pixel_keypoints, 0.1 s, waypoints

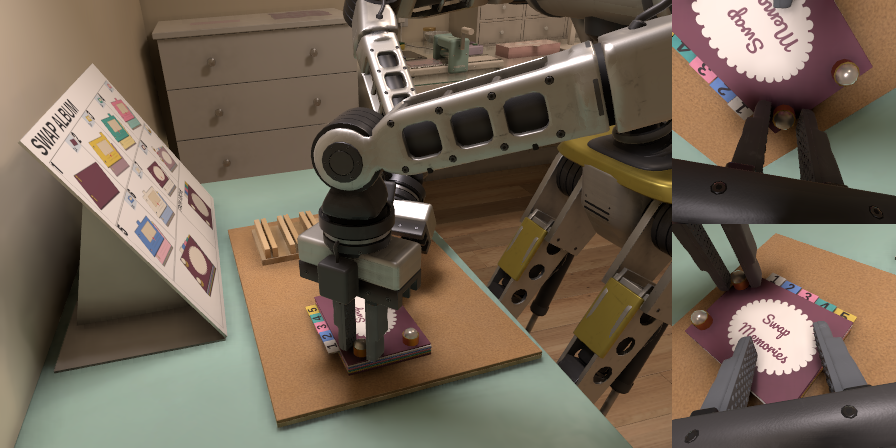R 33 79 642, -35 84 -43, -90 -16 41, 48. L 26 122 554, 5 89 45, 82 22 -53, 23. Base. Camera 404, -5 -89 -45

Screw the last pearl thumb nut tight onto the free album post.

R556482504555616511503598509 L519525499544676516503676482
